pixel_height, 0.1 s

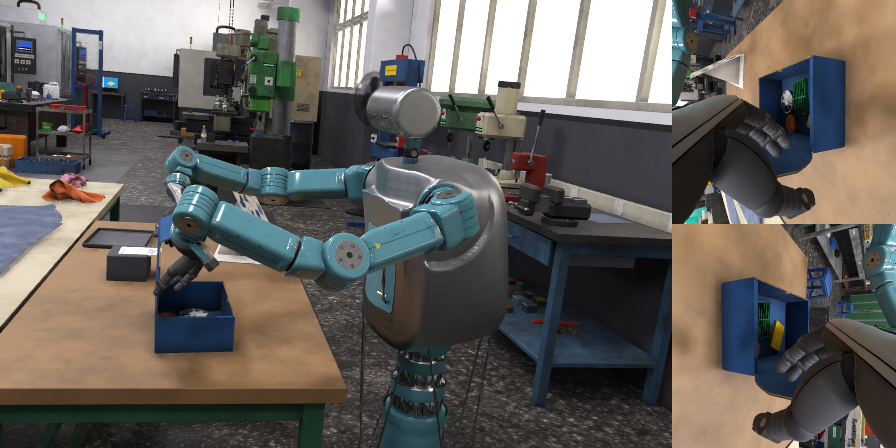R -404 403 1610, -45 82 -35, 73 10 -68, 50, tips 15 14 124, 21 79 125, 4 79 126. L -293 403 1213, -56 82 8, -28 -10 -95, 50, tips 15 -14 124, 21 -79 125, 4 -79 125. Base. Camera 577, 2 20 98, 100 -9 0

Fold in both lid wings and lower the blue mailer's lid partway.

R164241168499501500501t500500500i500500500 L167284168501499500501t500500500i500500500m500500500 B500500500
